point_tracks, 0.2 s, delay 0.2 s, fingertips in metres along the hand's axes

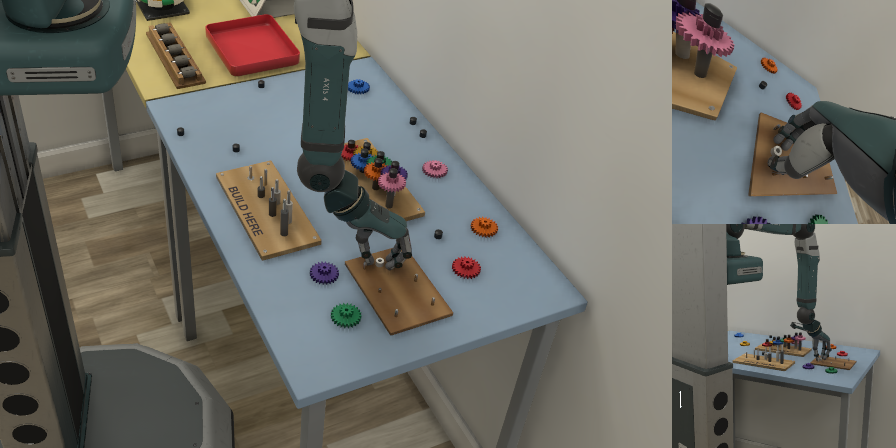R 78 62 1538, -6 74 67, 100 7 1, 20, tips 15 29 124, 24 64 125, 6 64 125. Base. Camera 1096, 6 -74 -67
0: (386.0, 206.8, 1.458)
1: (368.1, 257.4, 1.538)
2: (390.6, 258.9, 1.538)
3 thumb: (0.015, 0.029, 0.124)
4 index: (0.024, 0.064, 0.125)
5 middle: (0.006, 0.064, 0.125)
base: (0.000, 0.000, 0.000)

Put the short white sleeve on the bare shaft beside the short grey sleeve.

0: (385.7, 207.3, 1.458)
1: (372.5, 258.1, 1.539)
2: (385.9, 259.0, 1.539)
3 thumb: (0.015, 0.037, 0.125)
4 index: (0.024, 0.055, 0.126)
5 middle: (0.006, 0.054, 0.126)
